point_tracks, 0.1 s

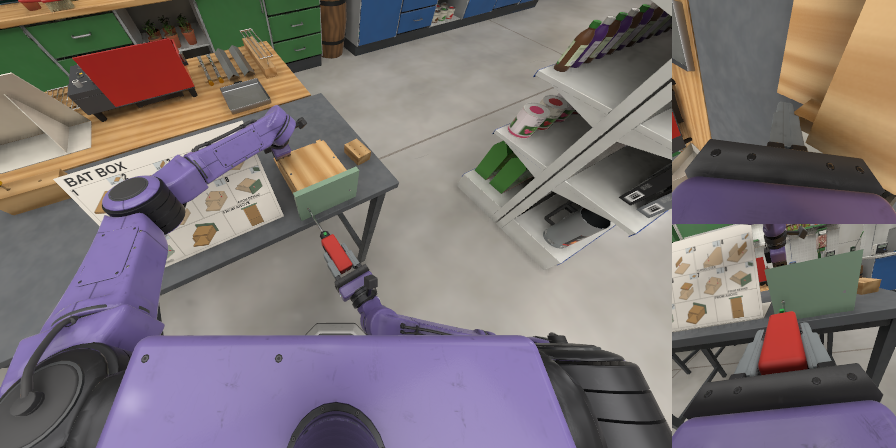R 0 83 630, -50 -74 44, 86 -44 24, 46. L -204 -246 772, -26 2 96, 42 90 10, 0. Base. Head 0 60. Camera 638, 0 -50 -87
0: (358.5, 289.6, 0.577)
1: (324.8, 258.0, 0.623)
2: (345.0, 246.8, 0.638)
10: (276.0, 138.3, 0.656)
11: (277.0, 154.4, 0.773)
12: (274.4, 149.0, 0.771)
base: (0.000, 0.000, 0.000)
head: (-0.001, 1.052)

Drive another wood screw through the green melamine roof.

0: (355.9, 284.6, 0.583)
1: (324.4, 252.7, 0.630)
2: (341.4, 243.6, 0.644)
10: (277.7, 140.6, 0.657)
11: (279.0, 157.5, 0.774)
12: (276.4, 152.1, 0.772)
